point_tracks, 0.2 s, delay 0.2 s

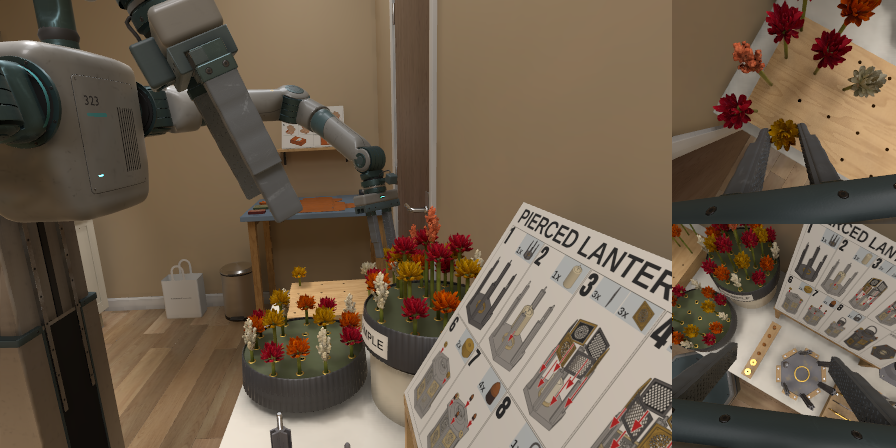R -69 -30 399, 40 85 34, 37 19 -91, 128. L 139 76 1136, 18 98 6, -78 18 -59, 39. Base. Camera 475, -5 -97 -23
0: (202.0, 71.9, 0.358)
1: (250.9, 184.1, 0.466)
2: (284.1, 203.3, 0.332)
10: (377.3, 208.1, 1.129)
11: (377.4, 252.9, 1.118)
12: (392.4, 248.2, 1.153)
base: (0.000, 0.000, 0.000)

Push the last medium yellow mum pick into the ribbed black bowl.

0: (202.3, 71.9, 0.358)
1: (251.2, 184.0, 0.466)
2: (284.5, 203.2, 0.332)
10: (377.5, 205.3, 1.126)
11: (378.5, 249.9, 1.118)
12: (391.6, 245.9, 1.149)
